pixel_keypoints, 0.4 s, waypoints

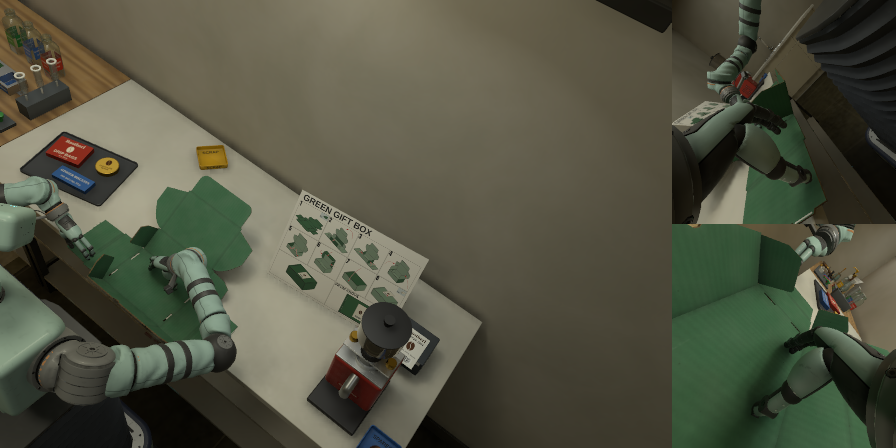R -515 159 1622, -21 59 78, -78 -59 23, 81, tips 13 -10 103, 18 90 104, 3 90 105. L -754 79 1602, 2 73 69, -84 -36 41, 66, tips 13 0 104, 18 -79 105, 3 -79 105. Base. Camera 2316, 19 -61 -77

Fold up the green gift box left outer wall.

R326547506338594505317567505t500505501i500500500m497500501 L214502503232545497246551496t500489500i500509500m500510500 B500501500
